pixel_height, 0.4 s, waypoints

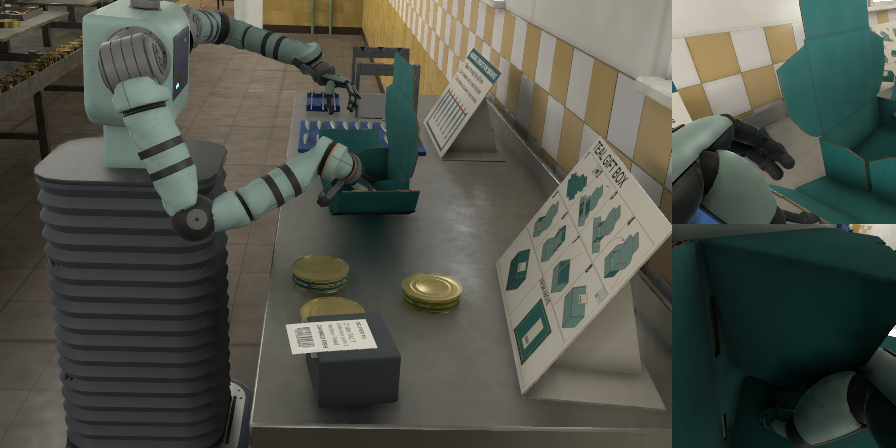R 119 574 1545, 79 60 9, -10 0 99, 0, tips 14 35 103, 17 44 105, 4 42 105. L 28 475 1919, 3 77 -64, -90 30 31, 40, tips 12 -13 104, 18 -65 105, 3 -66 105. Base. Camera 610, 1 39 92, 100 -3 0

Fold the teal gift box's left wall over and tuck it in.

R381197030500500500500t505531481i498478488m499490494 L338139057472466526500t500500500 B500500500
